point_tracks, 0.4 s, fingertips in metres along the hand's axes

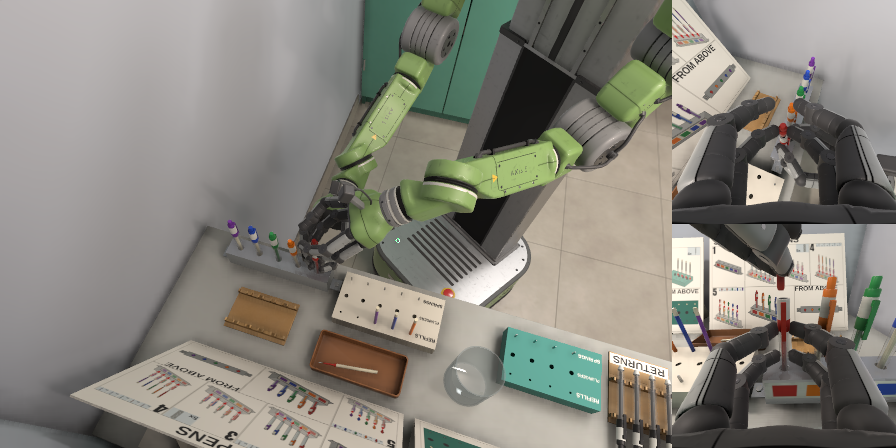R -36 71 833, -32 82 -47, -95 -26 18, 7, tips 19 -11 146, 18 12 147, -18 11 146, -18 -11 146. L -41 25 748, -82 31 47, -2 -85 52, 19, tips 18 17 146, 18 -18 147, -18 -12 147, -18 10 147. Base. Camera 833, -2 -51 -86
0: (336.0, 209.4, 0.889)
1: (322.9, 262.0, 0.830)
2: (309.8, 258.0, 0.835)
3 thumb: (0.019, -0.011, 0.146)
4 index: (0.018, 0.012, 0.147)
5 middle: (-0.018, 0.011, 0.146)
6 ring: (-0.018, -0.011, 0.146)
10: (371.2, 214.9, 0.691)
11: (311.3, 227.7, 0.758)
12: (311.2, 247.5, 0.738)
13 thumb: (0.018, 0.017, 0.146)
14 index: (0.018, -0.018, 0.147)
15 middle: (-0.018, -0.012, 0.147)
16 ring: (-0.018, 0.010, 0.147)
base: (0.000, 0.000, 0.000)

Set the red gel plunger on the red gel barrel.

0: (335.9, 209.5, 0.889)
1: (321.1, 261.6, 0.831)
2: (311.3, 258.7, 0.835)
3 thumb: (0.018, 0.005, 0.138)
4 index: (0.018, -0.011, 0.135)
5 middle: (-0.017, -0.009, 0.137)
6 ring: (-0.017, 0.011, 0.135)
10: (369.6, 217.2, 0.699)
11: (310.5, 229.6, 0.767)
12: (310.4, 249.3, 0.746)
13 thumb: (0.018, 0.018, 0.147)
15 middle: (-0.018, 0.005, 0.139)
16 ring: (-0.018, -0.004, 0.140)
